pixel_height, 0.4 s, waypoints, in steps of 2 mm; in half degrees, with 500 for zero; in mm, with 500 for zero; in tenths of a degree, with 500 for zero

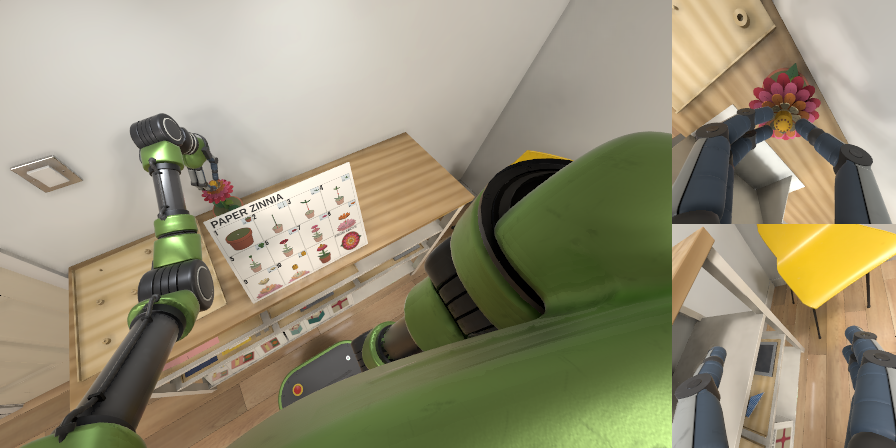R 442 859 367, 41 63 65, 62 33 -71, 126, tips 0 -75 146, 12 74 147, -12 74 147. L -382 601 526, -1 100 -3, 16 3 99, 24, tips 0 21 145, 12 -20 146, -12 -19 146. Base. Camera 1659, 0 85 53, 100 0 0

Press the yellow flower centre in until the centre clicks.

R457262400 L206181538500500500501t500500500i500501500m500500500 B500500500
